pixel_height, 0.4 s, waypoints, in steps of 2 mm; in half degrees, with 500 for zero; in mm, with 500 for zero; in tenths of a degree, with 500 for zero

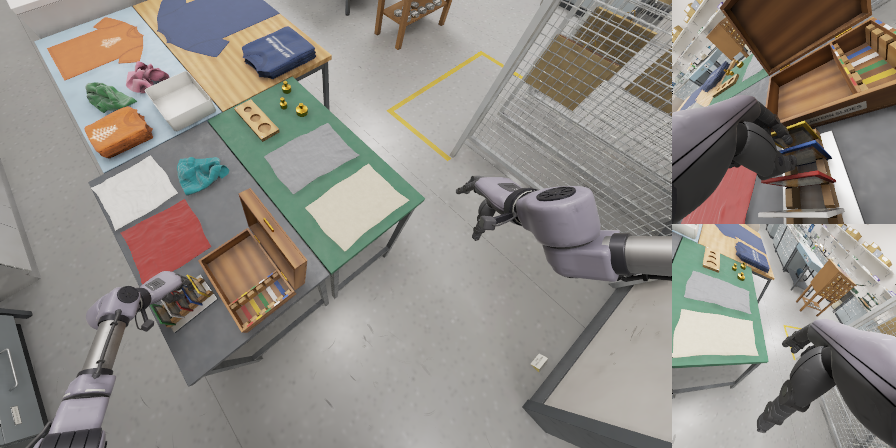R 310 534 273, 0 100 0, -3 0 100, 96, tips 15 -12 123, 26 105 124, 5 106 125, -16 106 122, -40 102 103. L -504 880 151, 0 100 0, -51 0 -86, 7, tips 15 -31 124, 22 -62 126, 5 -43 74, -11 -40 66, -27 -37 59. Base. Camera 1772, 0 91 41, 100 0 0

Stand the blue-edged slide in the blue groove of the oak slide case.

R469211619 L185291443500500500501t500500500i500500500m500500500r500500501l500500500 B500500500
